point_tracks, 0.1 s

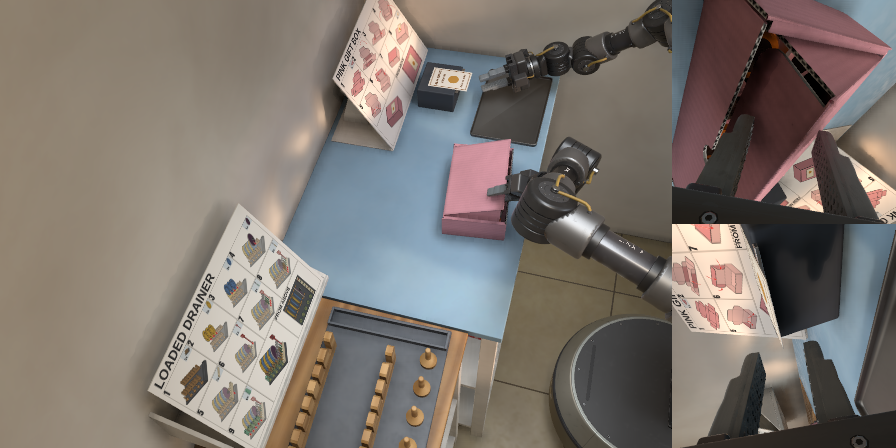R 429 -407 1968, -94 28 20, 33 53 78, 30. L 412 -74 1714, -50 10 86, -85 -23 -47, 45. Base. Camera 2382, -13 -55 -83
0: (524.9, 68.3, 1.944)
1: (482.2, 75.8, 1.949)
2: (485.0, 87.9, 1.988)
10: (534.9, 187.0, 1.611)
11: (489.4, 190.5, 1.699)
12: (508.5, 196.9, 1.729)
base: (0.000, 0.000, 0.000)

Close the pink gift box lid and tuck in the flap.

0: (523.8, 67.9, 1.950)
1: (481.1, 74.5, 1.954)
2: (483.8, 87.2, 1.992)
10: (534.7, 186.9, 1.611)
11: (489.4, 190.7, 1.700)
12: (508.1, 196.9, 1.730)
